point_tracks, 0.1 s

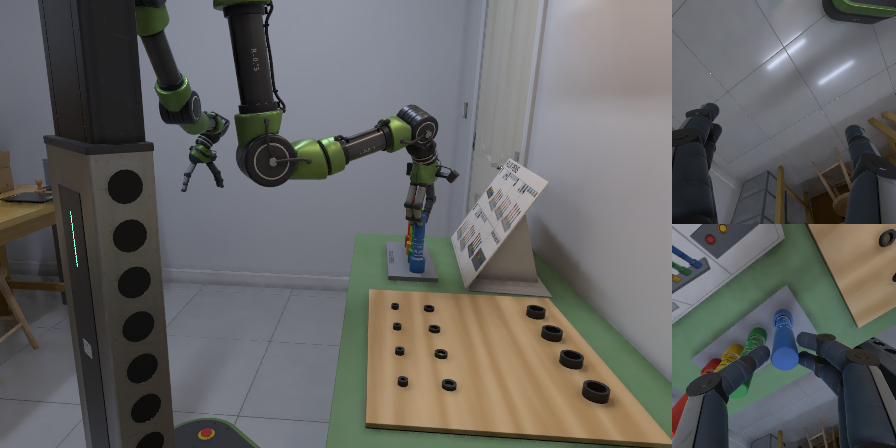R 206 -13 1152, -5 97 25, -57 18 -80, 27, tips 0 -24 145, 12 21 146, -12 21 146. L -498 -143 1768, -2 97 26, -70 17 -69, 126, tips 0 75 145, 12 -74 147, -12 -74 147. Base. Camera 433, 2 -97 -26
0: (424.3, 168.6, 1.121)
1: (423.9, 216.0, 1.170)
2: (415.4, 219.4, 1.133)
3: (0.000, -0.024, 0.145)
4: (0.012, 0.021, 0.146)
5: (-0.012, 0.021, 0.146)
10: (200.0, 152.5, 1.737)
11: (183.6, 187.0, 1.717)
12: (218.7, 182.6, 1.818)
13: (0.000, 0.075, 0.145)
14: (0.012, -0.074, 0.147)
15: (-0.012, -0.074, 0.147)
base: (0.000, 0.000, 0.000)

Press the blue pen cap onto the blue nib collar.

0: (424.4, 166.2, 1.119)
1: (425.0, 213.4, 1.174)
2: (414.5, 217.5, 1.126)
3: (0.000, -0.029, 0.145)
4: (0.012, 0.027, 0.146)
5: (-0.012, 0.028, 0.147)
10: (200.1, 152.6, 1.737)
11: (183.7, 187.1, 1.718)
12: (218.8, 182.7, 1.818)
